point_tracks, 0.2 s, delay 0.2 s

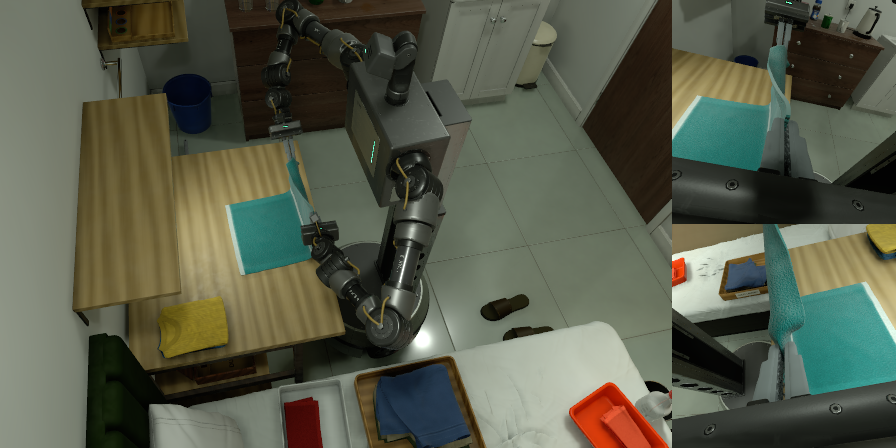R -159 -238 1901, 21 97 9, -95 23 -21, 4. L -71 -25 1722, -22 -55 81, 97 -15 17, 3. Base. Camera 2429, 5 -56 -82
0: (283.0, 122.6, 1.890)
1: (293.7, 155.3, 1.903)
2: (287.1, 156.7, 1.898)
10: (320.4, 236.5, 1.625)
11: (316.3, 214.8, 1.723)
12: (309.4, 215.8, 1.720)
base: (0.000, 0.000, 0.000)

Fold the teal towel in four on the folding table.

0: (278.9, 127.3, 1.898)
1: (289.2, 160.0, 1.917)
2: (283.3, 161.3, 1.912)
10: (315.0, 239.9, 1.637)
11: (310.7, 219.2, 1.737)
12: (304.6, 220.8, 1.735)
